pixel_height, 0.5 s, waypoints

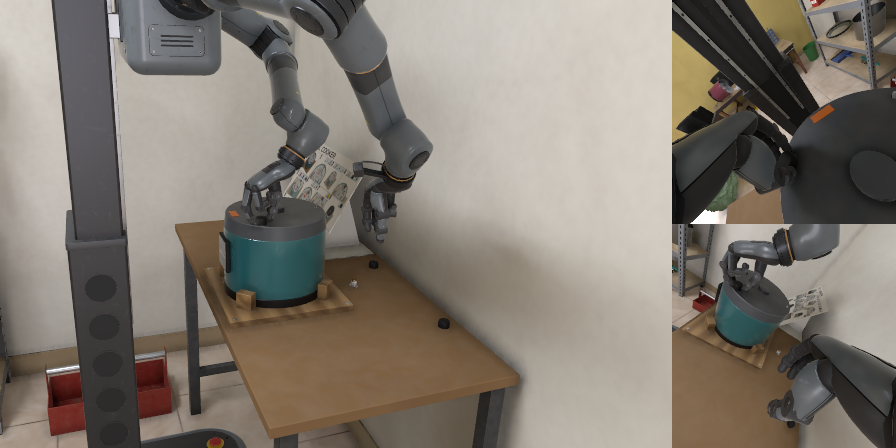R 100 415 1171, 0 100 0, -20 0 98, 42, tips 16 18 124, 26 76 125, 6 76 125, -13 40 66. L -146 450 1324, 1 100 0, 90 -1 43, 18, tips 16 -31 123, 25 -68 125, 6 -64 125, -14 -42 57. Base. Camera 682, 1 33 94, 100 -5 0

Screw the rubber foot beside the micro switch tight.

R375228268500500500499t500499500i500501500m500500500r500500500 L261216233502618500485t503482494i499509498m500509496r500501500 B500500500
